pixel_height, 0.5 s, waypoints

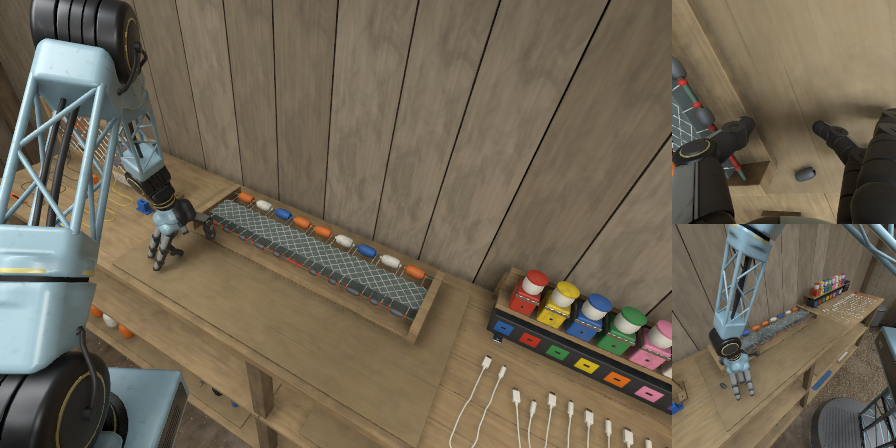R -393 827 842, 21 97 14, -80 25 -54, 80, tips 0 -53 176, 30 124 158, 0 50 178, -30 125 157. Base. Camera 878, 5 65 76, 100 -7 0

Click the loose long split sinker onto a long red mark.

R190240060500500500501t500500500i500502498r500500500 B500500500
